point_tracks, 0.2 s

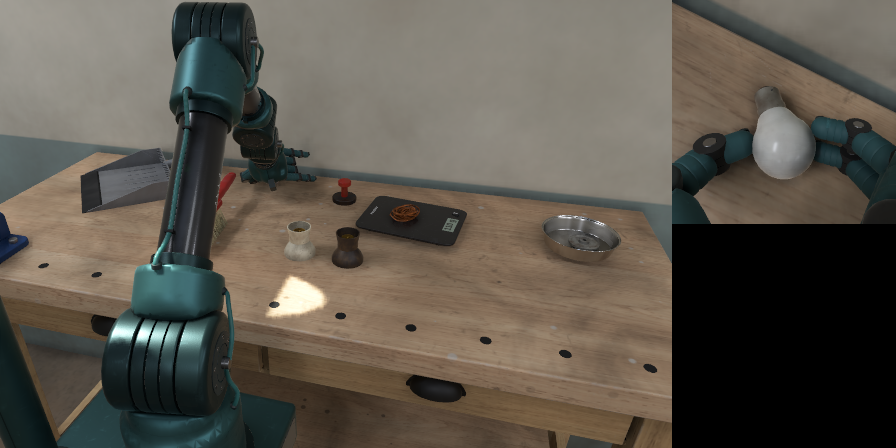R -168 -124 1354, -2 21 98, 97 -24 7, 40, tips 0 -31 129, 35 101 130, 12 27 131, -12 27 131, -35 103 129. Camera 562, 0 -88 -48
0: (265.6, 160.7, 1.237)
1: (259.8, 178.5, 1.352)
2: (282.0, 173.1, 1.356)
3: (0.000, -0.031, 0.129)
4: (0.035, 0.101, 0.130)
5: (0.012, 0.027, 0.131)
6: (-0.012, 0.027, 0.131)
7: (-0.035, 0.103, 0.129)

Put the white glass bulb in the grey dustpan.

0: (265.6, 160.6, 1.237)
1: (260.4, 178.2, 1.352)
2: (281.3, 173.1, 1.356)
3: (0.000, -0.032, 0.131)
4: (0.035, 0.103, 0.130)
5: (0.012, 0.022, 0.130)
6: (-0.012, 0.026, 0.130)
